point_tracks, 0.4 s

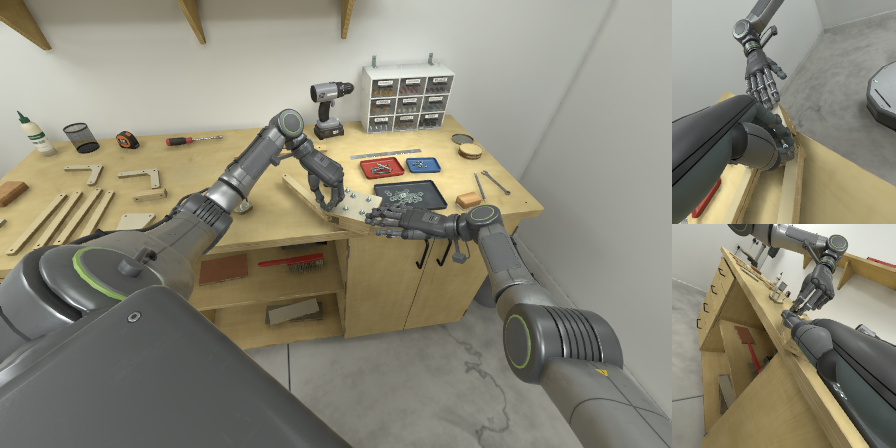R 176 59 847, -33 52 79, -80 -60 6, 27, tips 66 123 89, 30 164 123, 5 172 131, -20 166 123, -47 145 104. L -30 -59 873, 0 71 70, -93 -25 25, 0, tips 19 -48 148, 28 -66 148, 7 -65 149, -12 -51 67, -26 -50 61. Camera 1545, 0 -72 -70
0: (419.1, 221.8, 0.752)
1: (402.6, 248.4, 0.845)
2: (389.4, 238.6, 0.848)
3: (0.066, 0.123, 0.089)
4: (0.030, 0.164, 0.123)
5: (0.005, 0.172, 0.131)
6: (-0.020, 0.166, 0.123)
7: (-0.047, 0.145, 0.104)
10: (323.8, 169.5, 0.788)
11: (321.8, 202.5, 0.875)
12: (328.0, 204.1, 0.870)
13: (0.019, -0.048, 0.148)
14: (0.028, -0.066, 0.148)
15: (0.007, -0.065, 0.149)
16: (-0.012, -0.051, 0.067)
17: (-0.026, -0.050, 0.061)

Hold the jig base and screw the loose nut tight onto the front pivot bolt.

0: (418.3, 222.4, 0.756)
1: (400.7, 248.1, 0.848)
2: (391.6, 241.5, 0.851)
4: (0.030, 0.165, 0.122)
5: (0.006, 0.163, 0.138)
6: (-0.019, 0.166, 0.123)
10: (324.7, 169.3, 0.788)
11: (323.3, 201.9, 0.877)
12: (328.0, 204.9, 0.867)
13: (0.018, -0.061, 0.144)
14: (0.027, -0.061, 0.147)
15: (0.007, -0.062, 0.147)
17: (-0.025, -0.049, 0.061)
